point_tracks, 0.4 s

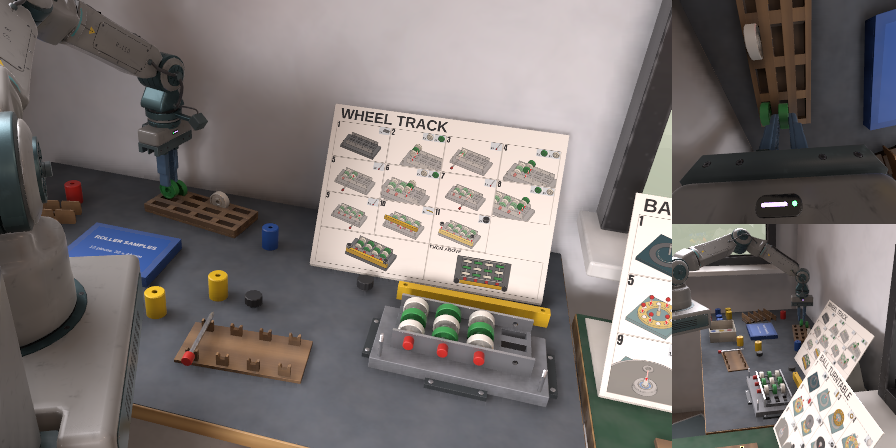R -345 -95 1292, -7 87 50, -41 43 -81, 13. Base. Camera 648, 7 -87 -50
0: (163.7, 122.1, 1.233)
1: (172.7, 174.1, 1.305)
2: (162.8, 180.1, 1.279)
base: (0.000, 0.000, 0.000)

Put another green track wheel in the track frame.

0: (184.7, 107.6, 1.176)
1: (191.8, 163.4, 1.247)
2: (184.2, 168.2, 1.225)
